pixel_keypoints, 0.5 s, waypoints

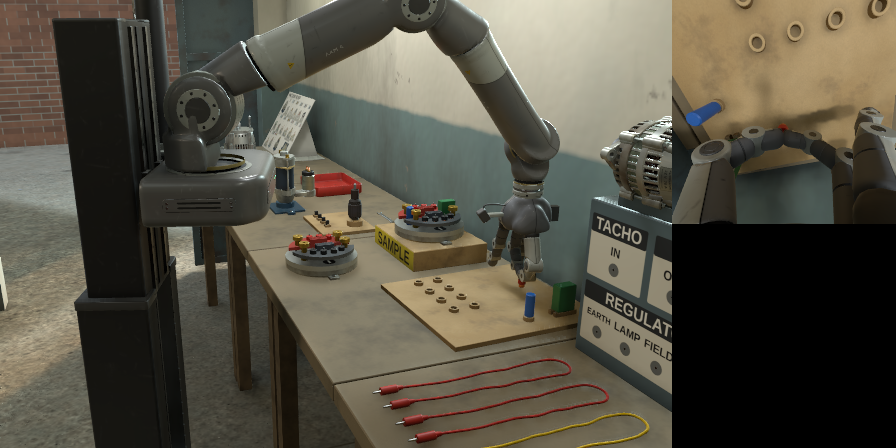R 387 109 1332, 1 96 29, -6 -29 96, 0, tips 0 -11 158, 30 104 173, 0 7 160, -30 108 170. Base. Camera 1353, -1 -96 -29

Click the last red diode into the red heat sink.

R643447522643530522638527521t500505497i500504497m500492495r500490506 B500500500
